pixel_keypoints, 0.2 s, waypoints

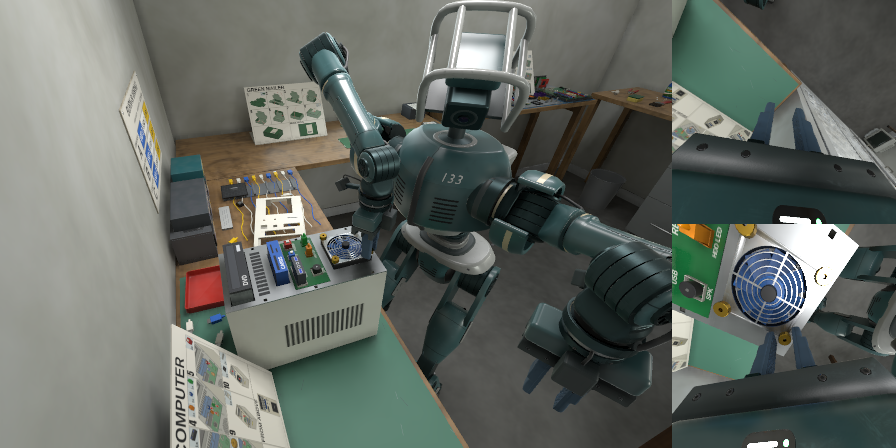R 74 55 734, -2 79 61, 47 -53 70, 23. L 277 221 435, -2 79 61, 78 39 -49, 27. Base. Camera 759, 2 -80 -60

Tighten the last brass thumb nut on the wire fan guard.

R538469501533547494532524507 L752669500 B500500500
